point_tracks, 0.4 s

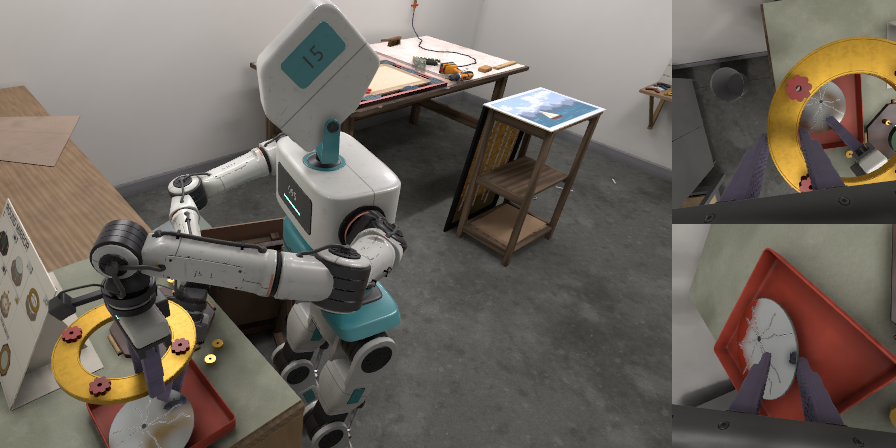R -357 359 1037, -23 97 0, 19 5 98, 37. L -299 245 773, -7 82 56, -65 -47 60, 43. Base. Camera 969, 7 -82 -56
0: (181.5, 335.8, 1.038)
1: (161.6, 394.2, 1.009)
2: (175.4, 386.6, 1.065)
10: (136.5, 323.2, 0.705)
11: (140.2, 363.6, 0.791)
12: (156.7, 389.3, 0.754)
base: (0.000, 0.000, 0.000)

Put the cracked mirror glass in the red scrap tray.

0: (183.2, 339.4, 1.051)
1: (164.3, 397.0, 1.025)
2: (178.0, 388.9, 1.080)
10: (136.7, 322.9, 0.704)
11: (141.5, 365.0, 0.788)
12: (155.4, 386.8, 0.757)
